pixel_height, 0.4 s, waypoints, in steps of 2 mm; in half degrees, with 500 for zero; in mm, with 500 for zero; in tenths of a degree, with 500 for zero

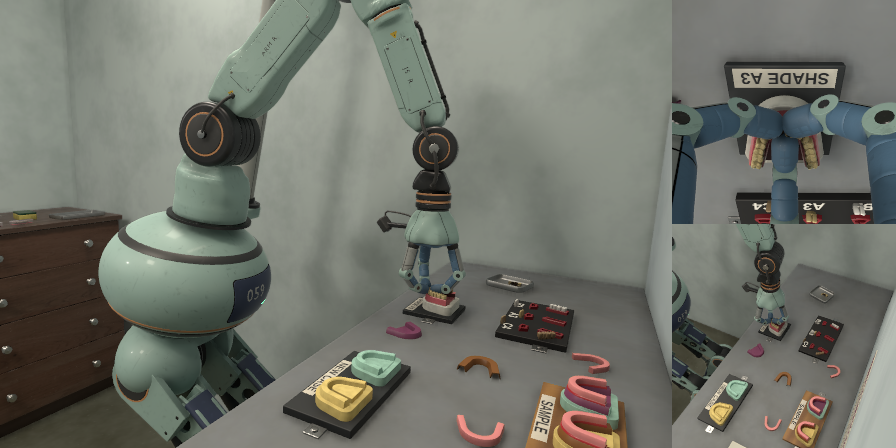R 169 245 767, 0 100 0, 87 0 49, 4, tips 0 -9 132, 8 3 132, -9 6 133. Base. Camera 1008, 0 16 99, 100 -2 0

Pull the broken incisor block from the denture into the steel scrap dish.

R428287385500500500512t500519481i475490473m525483470 B500500500
